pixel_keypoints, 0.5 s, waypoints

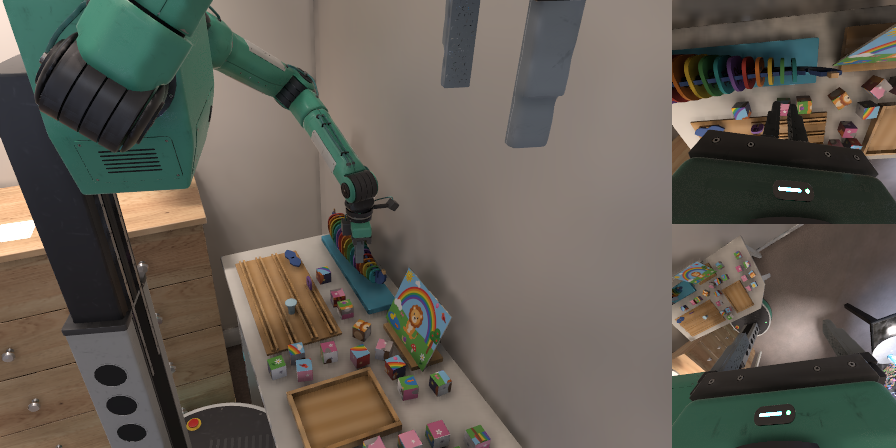R 97 -84 309, 2 86 52, 11 51 -85, 110. L 62 86 1289, 2 86 52, 10 51 -85, 12. Base. Camera 889, -2 -86 -52

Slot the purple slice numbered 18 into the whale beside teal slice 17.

R683074501 L496487522494550519499539521 B500500500
